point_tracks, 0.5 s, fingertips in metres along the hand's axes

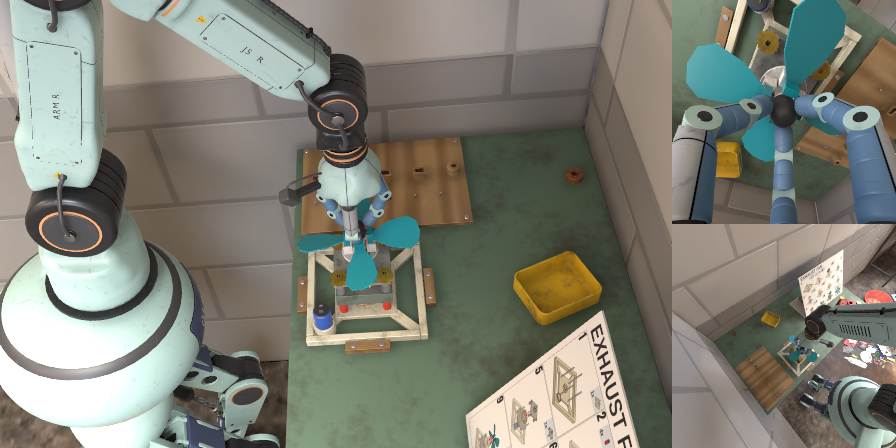R 29 0 1126, 11 63 77, 5 -78 63, 23, tips 0 -20 147, 17 10 146, -17 10 147. Base. Camera 1035, -10 -64 -77
0: (346.8, 167.0, 1.034)
1: (354.3, 234.6, 1.113)
2: (355.2, 211.6, 1.140)
3 thumb: (0.000, -0.020, 0.147)
4 index: (0.017, 0.010, 0.146)
5 middle: (-0.017, 0.010, 0.147)
base: (0.000, 0.000, 0.000)

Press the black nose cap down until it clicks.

0: (346.8, 166.9, 1.034)
1: (354.4, 232.7, 1.115)
2: (355.2, 213.5, 1.138)
3 thumb: (0.000, -0.015, 0.147)
4 index: (0.014, 0.008, 0.146)
5 middle: (-0.014, 0.008, 0.146)
